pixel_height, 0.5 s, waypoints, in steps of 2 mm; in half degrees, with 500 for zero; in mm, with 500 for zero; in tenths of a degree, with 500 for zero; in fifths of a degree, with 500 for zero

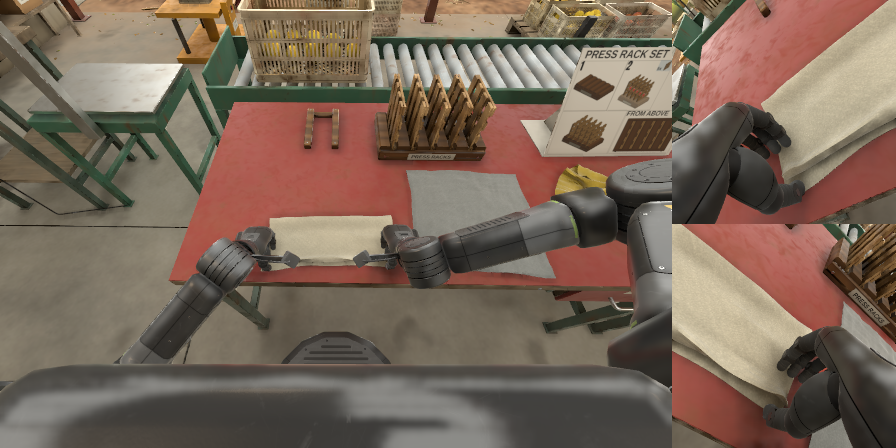R 130 594 278, 0 100 0, -2 0 100, 41, tips 15 19 124, 21 75 125, 4 75 125, -13 75 122, -28 77 109. L -168 594 274, 0 100 0, 2 0 -100, 41, tips 15 -19 124, 21 -74 125, 4 -75 125, -12 -75 122, -27 -77 109. Base. Head 0 57. Camera 1416, 0 85 53, 100 0 0

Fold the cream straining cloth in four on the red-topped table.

R388264412500500500501t500500500i500500500m500500500r500500500l500500500 L267266411500500500499t500500500i500500500m500499500r500500500 E501500
